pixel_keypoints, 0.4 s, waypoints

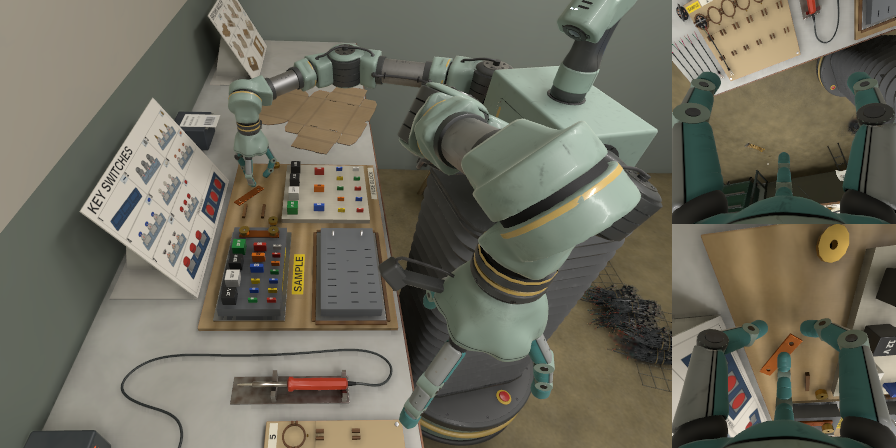R -232 -138 1148, -4 72 70, 83 41 -38, 43, tips 0 -30 147, 26 15 146, -26 15 146. L 133 149 429, -3 72 70, -21 -69 70, 142, tips 0 82 147, 71 -41 147, -71 -41 147. Base. Camera 754, 4 -72 -70

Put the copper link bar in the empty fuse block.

R412373490404428477429427503t500500500i500500500m500500500 L657607500 B500500500
